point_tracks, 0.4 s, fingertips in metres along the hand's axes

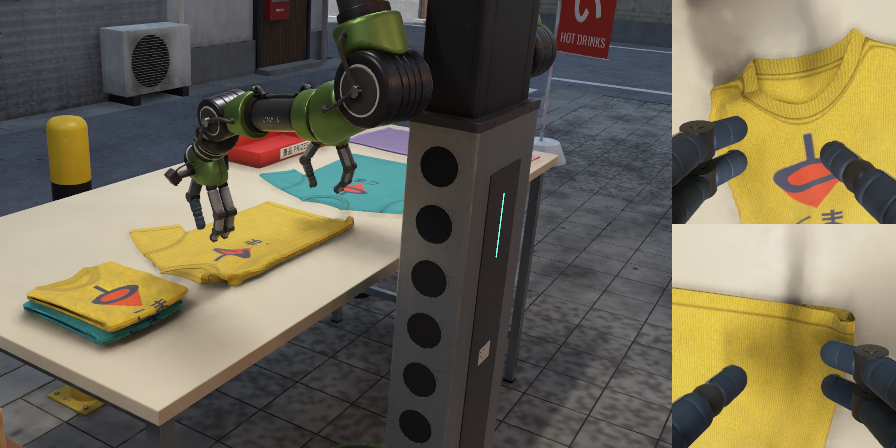R -21 -90 1684, -7 95 31, 93 18 -33, 45, tips 0 -31 146, 12 30 147, -12 30 147. L -231 5 1404, -2 92 39, -66 -30 69, 44, tips 0 31 146, 12 -30 147, -12 -30 147. Base. Camera 603, 4 -94 -35
0: (329.3, 127.9, 1.646)
1: (312.1, 179.5, 1.694)
2: (339.2, 184.2, 1.673)
3 thumb: (0.000, -0.031, 0.146)
4 index: (0.012, 0.030, 0.147)
5 middle: (-0.012, 0.030, 0.147)
10: (205.7, 163.0, 1.357)
11: (199.4, 220.3, 1.426)
12: (218.7, 230.9, 1.381)
13 thumb: (0.000, 0.031, 0.146)
14 index: (0.012, -0.030, 0.147)
15 middle: (-0.012, -0.030, 0.147)
base: (0.000, 0.000, 0.000)

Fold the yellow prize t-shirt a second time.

0: (298.6, 119.8, 1.687)
1: (283.2, 170.4, 1.736)
2: (308.6, 175.0, 1.712)
3 thumb: (0.000, -0.032, 0.146)
4 index: (0.012, 0.030, 0.146)
10: (178.7, 154.6, 1.389)
11: (174.0, 211.1, 1.458)
12: (193.0, 220.8, 1.415)
14 index: (0.012, -0.031, 0.147)
